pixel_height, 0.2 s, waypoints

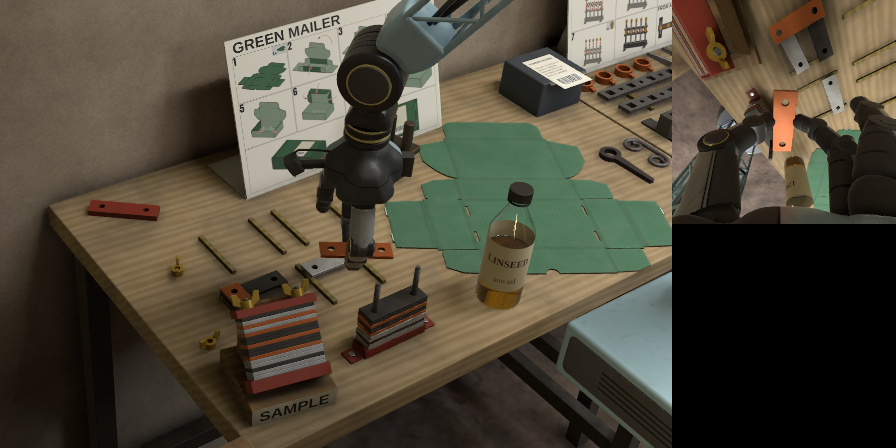R 95 886 1142, -1 100 4, -11 -4 99, 23, tips 0 -24 175, 30 95 176, 0 22 177, -30 97 175. Base. Camera 1030, 5 60 80, 100 -8 0

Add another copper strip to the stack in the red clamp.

R380249154500470499485t500527488i500499500m500458478r500498501 B500500500
